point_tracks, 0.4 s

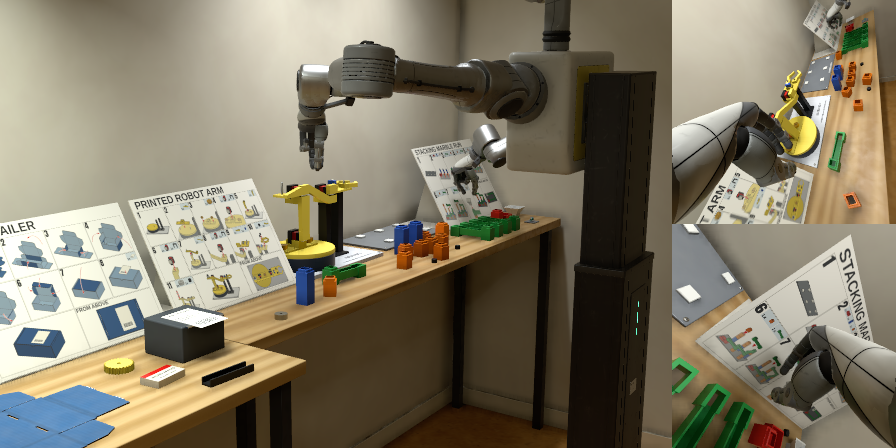R 451 -112 3011, 28 82 50, -77 -12 62, 12, tips 15 30 134, 16 70 135, 7 47 81, -11 44 71. L -46 -149 2182, 1 98 19, 12 19 -97, 20, tips 16 -32 134, 25 -68 135, 7 -69 135, -11 -44 71. Base. Camera 604, 0 -98 -20
0: (460.1, 160.0, 2.951)
1: (471.5, 190.6, 3.001)
2: (463.3, 189.7, 3.021)
3: (0.015, 0.030, 0.134)
4: (0.016, 0.070, 0.135)
5: (0.007, 0.047, 0.081)
6: (-0.011, 0.044, 0.071)
10: (315.8, 113.8, 2.159)
11: (317.1, 163.7, 2.163)
12: (315.5, 161.7, 2.202)
13: (0.016, -0.032, 0.134)
14: (0.025, -0.068, 0.135)
15: (0.007, -0.069, 0.135)
16: (-0.011, -0.044, 0.071)
base: (0.000, 0.000, 0.000)

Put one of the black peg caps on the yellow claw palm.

0: (478.7, 167.1, 3.030)
1: (490.0, 194.9, 3.089)
2: (481.7, 194.1, 3.107)
3: (0.016, 0.030, 0.134)
4: (0.017, 0.071, 0.135)
5: (0.006, 0.047, 0.080)
6: (-0.011, 0.044, 0.072)
10: (315.8, 113.9, 2.159)
11: (317.1, 163.8, 2.163)
12: (315.6, 161.8, 2.202)
13: (0.015, -0.032, 0.134)
